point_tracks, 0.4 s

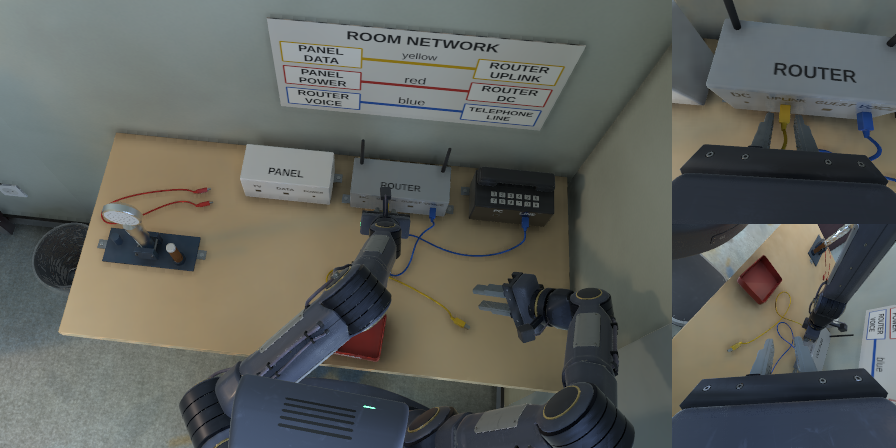R 291 146 1254, -67 -3 75, -38 -85 -37, 29. L 121 -26 1555, 8 -28 96, 99 10 -5, 29. Base. Camera 1471, -1 -39 -92
0: (537.0, 304.5, 1.164)
1: (485.8, 306.5, 1.263)
2: (478.6, 286.8, 1.245)
10: (384.1, 226.5, 1.440)
11: (394.1, 213.2, 1.553)
12: (374.3, 211.3, 1.556)
base: (0.000, 0.000, 0.000)

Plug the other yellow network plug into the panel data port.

0: (536.4, 306.2, 1.172)
1: (486.3, 309.9, 1.271)
2: (480.0, 288.8, 1.257)
10: (382.6, 228.4, 1.407)
11: (393.4, 214.7, 1.520)
12: (373.2, 212.8, 1.523)
